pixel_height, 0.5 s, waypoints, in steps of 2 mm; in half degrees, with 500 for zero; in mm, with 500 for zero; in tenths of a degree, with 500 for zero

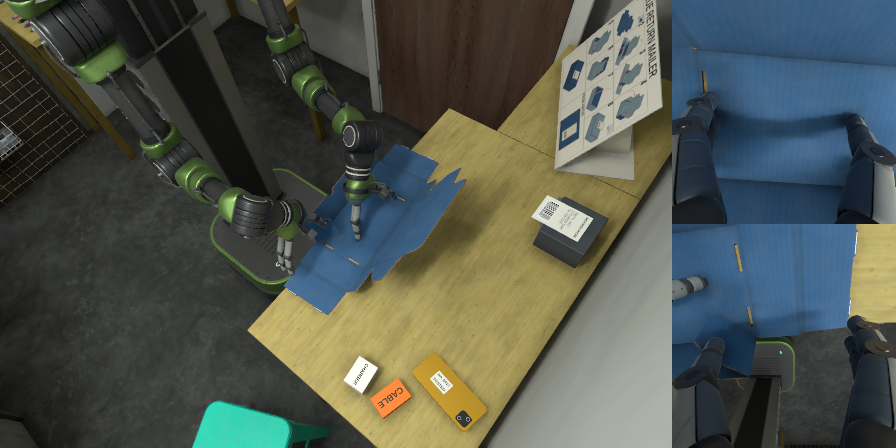R -219 1015 536, 12 99 -8, -59 0 -81, 126, tips 0 -75 145, 12 73 147, -12 74 147. L -49 1076 648, 24 96 -14, -60 3 -80, 126, tips 0 76 145, 12 -74 147, -12 -75 146. Base. Camera 1913, -12 86 50, 99 14 0

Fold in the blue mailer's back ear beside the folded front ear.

R304278458501500504500t500499500i500499501m500500499 L396189424486501477496t500496502m500510504
